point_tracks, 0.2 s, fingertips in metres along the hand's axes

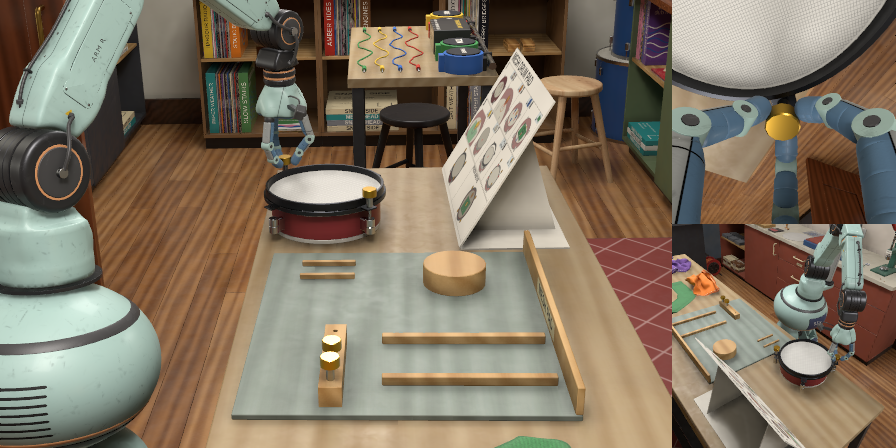R -100 -127 1860, 4 92 40, -100 0 8, 22, tips 0 -19 146, 16 9 146, -16 11 146. Base. Camera 1538, -3 -92 -38
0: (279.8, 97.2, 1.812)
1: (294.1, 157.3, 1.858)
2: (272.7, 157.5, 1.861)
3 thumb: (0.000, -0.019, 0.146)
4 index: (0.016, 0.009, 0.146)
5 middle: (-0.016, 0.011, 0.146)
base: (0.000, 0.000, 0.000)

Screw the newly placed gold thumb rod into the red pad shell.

0: (280.5, 97.1, 1.811)
1: (289.3, 158.4, 1.852)
2: (278.3, 156.4, 1.865)
3 thumb: (0.000, -0.011, 0.142)
4 index: (0.006, 0.004, 0.141)
5 middle: (-0.005, 0.002, 0.140)
